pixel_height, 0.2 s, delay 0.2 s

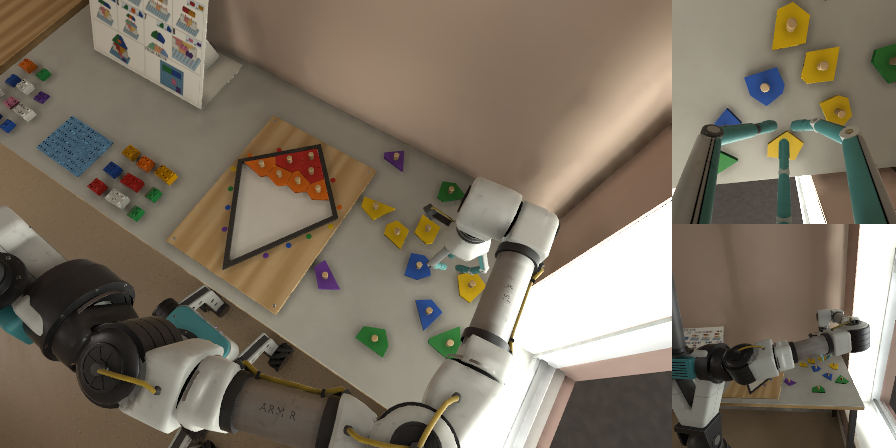R 238 871 289, 6 100 3, 92 -6 39, 21, tips 0 -17 199, 15 9 200, -15 9 199. Base. Camera 941, -1 92 40, 100 1 0

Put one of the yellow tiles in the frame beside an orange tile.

R474279049501509498499t500500500i500500500m500500500 B500500500
